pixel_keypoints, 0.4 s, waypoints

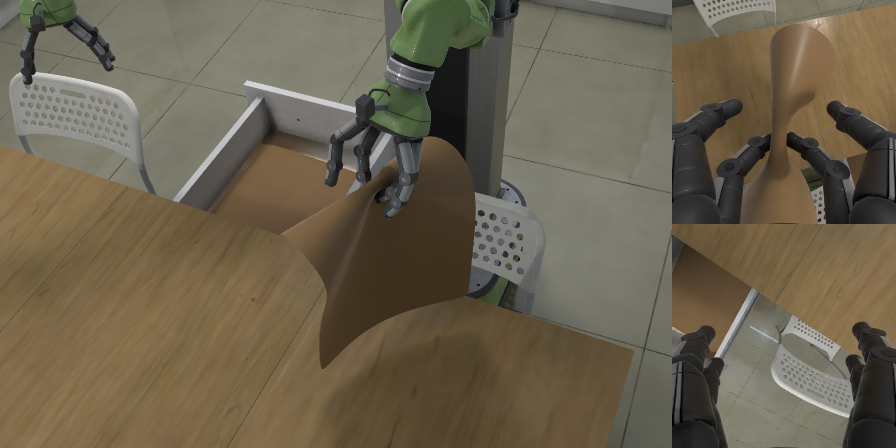R -491 -290 1485, 11 76 64, -99 17 -3, 126, tips 18 -74 147, 18 74 147, -18 74 147, -18 -74 147. L 43 -43 1072, -30 88 37, -75 -45 48, 80, tips 18 49 147, 18 -48 147, -18 -9 147, -18 8 146. Camera 1904, -9 -66 -74

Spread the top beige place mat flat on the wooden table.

R212173500 L639365457577477455651522457t500500500i500500500m500505498r500496499
